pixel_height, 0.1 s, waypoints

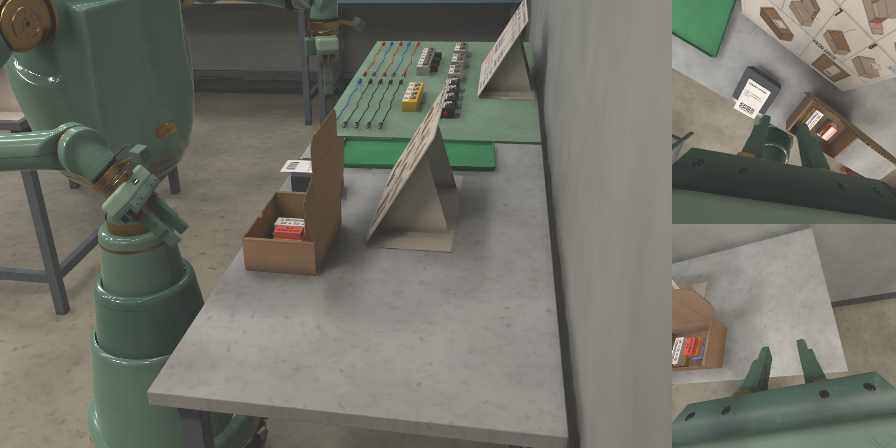R -296 579 1136, 68 74 -5, -11 2 -99, 36. L -41 499 1690, 0 100 -1, 15 -1 -99, 38. Base. Camera 805, -2 45 89, 100 4 0

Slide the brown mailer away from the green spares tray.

R175232225500502501500 L326085306499499501500 B505455564
